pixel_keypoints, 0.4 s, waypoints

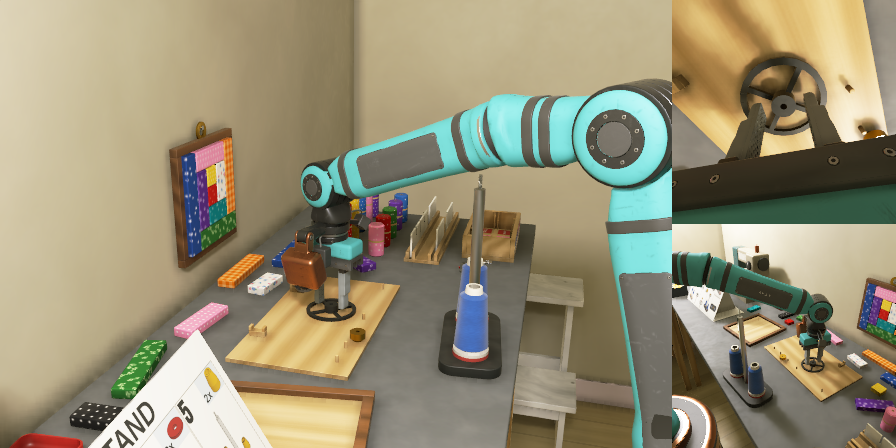R -9 140 1317, 1 95 30, 85 15 -50, 42. Base. Camera 572, 0 -95 -31

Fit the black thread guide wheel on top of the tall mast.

R494523501481608501508618501 B500500500
